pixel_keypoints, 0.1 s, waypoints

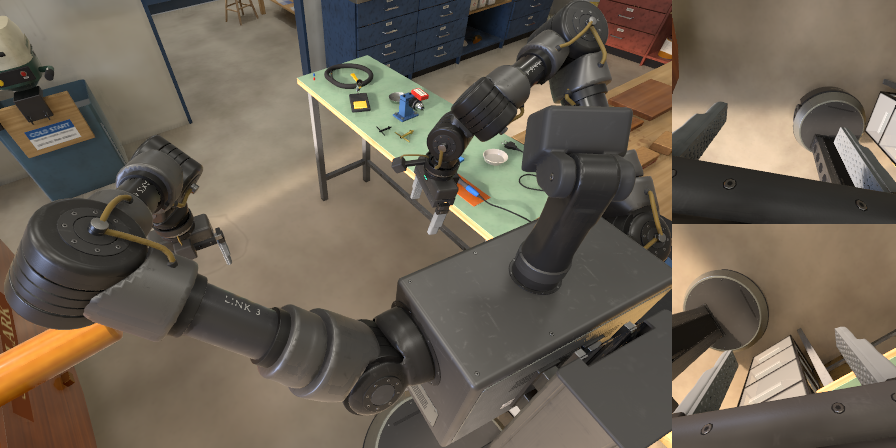R 202 -30 851, -6 65 76, -21 -75 62, 100. L -286 93 777, 6 69 72, 91 -34 24, 110. Base. Camera 1712, -6 -69 -72

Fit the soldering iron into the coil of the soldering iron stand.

R614417550600498555591444543 L341508499 B500500500
